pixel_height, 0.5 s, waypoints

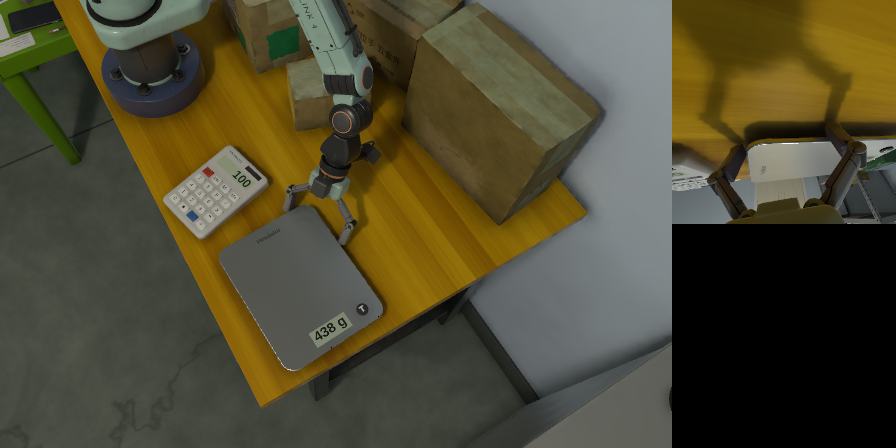R -19 802 377, -26 88 -41, 84 0 -54, 92. Camera 808, 2 90 43, 100 -2 0

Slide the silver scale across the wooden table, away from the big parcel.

R315218018501500500500
